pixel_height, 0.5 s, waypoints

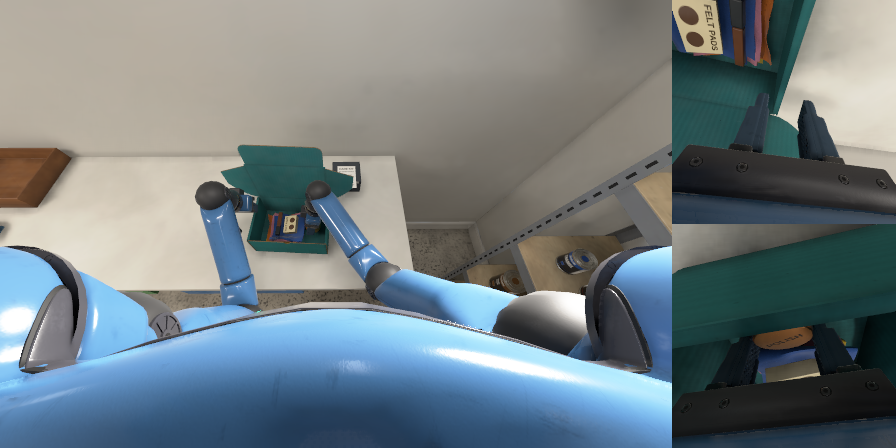R -96 778 395, -19 98 1, -5 0 -100, 56. L -302 664 401, 0 92 40, -100 -1 0, 34. Base. Head 0 63. Camera 821, 0 89 46, 100 0 0

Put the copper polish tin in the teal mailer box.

R310225035500500500496 L248207157500500500500 B500500500
